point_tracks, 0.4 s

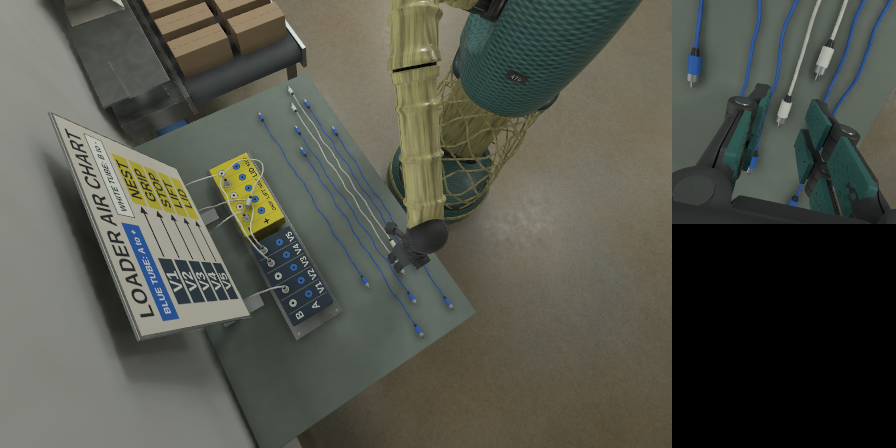R 182 97 941, -5 33 94, 85 -48 21, 34. Base. Camera 1809, 4 -34 -94
0: (412.2, 246.6, 0.828)
1: (392.9, 263.0, 0.935)
2: (408.7, 253.3, 0.947)
base: (0.000, 0.000, 0.000)

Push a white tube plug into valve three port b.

0: (410.9, 246.9, 0.836)
1: (392.0, 263.2, 0.943)
2: (407.8, 253.6, 0.954)
